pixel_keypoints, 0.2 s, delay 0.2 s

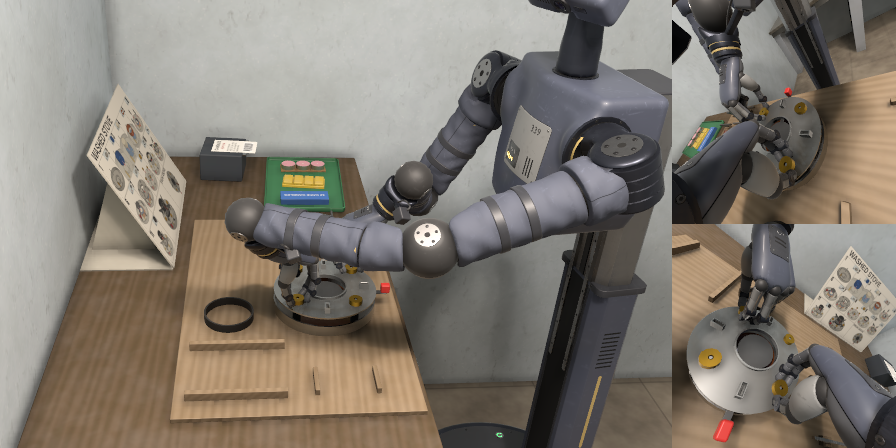R 32 84 1514, -6 88 48, -99 -9 5, 19, tips 14 30 124, 24 63 125, 6 63 125, -10 43 56, -22 42 51. L -71 137 1406, -4 87 49, -74 30 -61, 18, tips 16 -31 124, 23 -63 125, 6 -64 125, -10 -42 56, -22 -41 51. Base. Camera 1732, 5 -87 -48

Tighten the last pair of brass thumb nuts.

R518484499522560503506562496t499499500i500501500m500501500r500501500l500500500 L463525501457614500466601502t501501500i500499500m500499500r500500500l500500500
